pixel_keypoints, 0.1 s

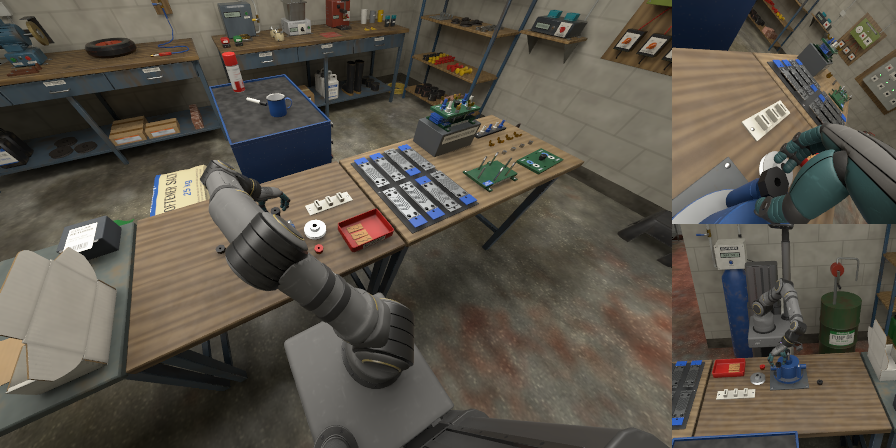R -193 -45 714, -1 63 78, 83 -43 35, 38, tips 13 14 105, 21 65 105, 5 64 105. Base. Camera 660, 0 -63 -78

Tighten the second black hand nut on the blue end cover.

R429435499433489486444467513t500500500i499500500m500501500 B500500500
